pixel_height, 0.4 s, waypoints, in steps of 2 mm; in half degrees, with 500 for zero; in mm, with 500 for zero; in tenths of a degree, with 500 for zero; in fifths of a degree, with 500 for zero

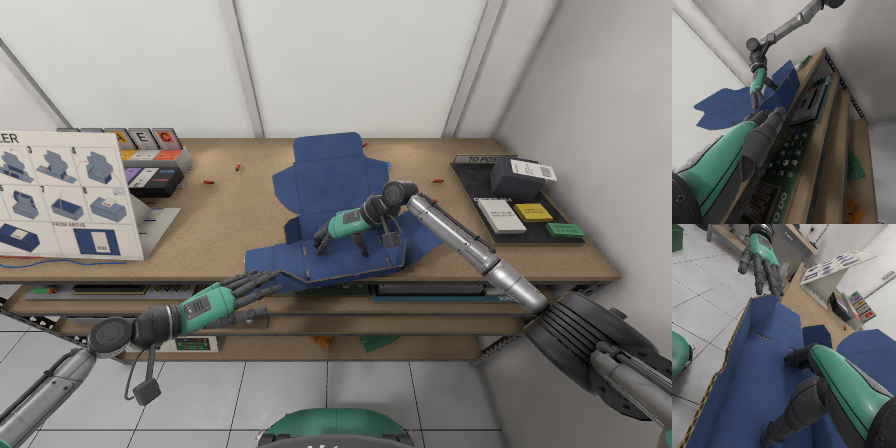R 15 500 368, -4 100 1, -100 -4 9, 96, tips 13 -14 122, 21 105 124, 3 105 125, -12 107 121, -28 104 103. L -193 526 215, 32 92 23, -75 40 -53, 34, tips 56 -104 74, 27 -143 97, 1 -161 90, -18 -145 98, -40 -121 88. Base. Head 0 42. Camera 1334, 0 73 68, 100 0 0

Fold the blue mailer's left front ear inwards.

R341254414499500499500t502505502i500499500m501500501r500500500l500502500 L248294414493536513492t500500500i500499500m507517520r500500500l500499498 B500500500
